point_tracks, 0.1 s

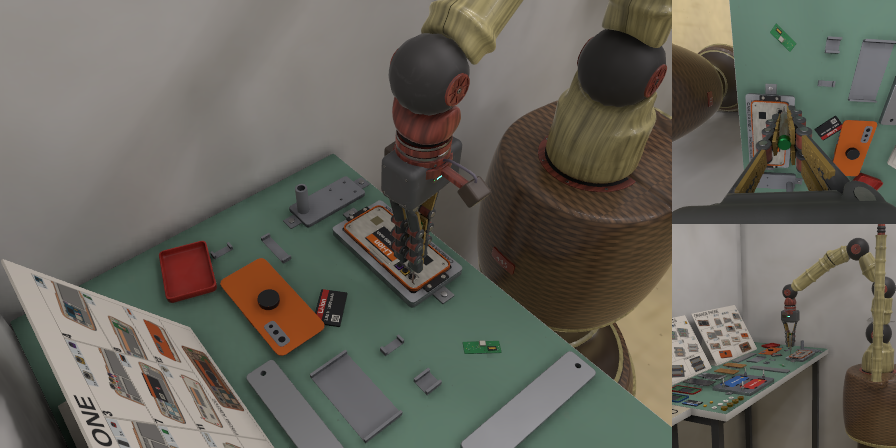R 107 36 827, 4 69 73, -73 52 -45, 10. Base. Camera 1567, -4 -69 -72
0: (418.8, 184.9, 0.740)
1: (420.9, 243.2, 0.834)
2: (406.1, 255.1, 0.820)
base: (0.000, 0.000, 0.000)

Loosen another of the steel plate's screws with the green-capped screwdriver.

0: (418.3, 186.0, 0.741)
1: (415.1, 244.8, 0.834)
2: (412.0, 255.5, 0.821)
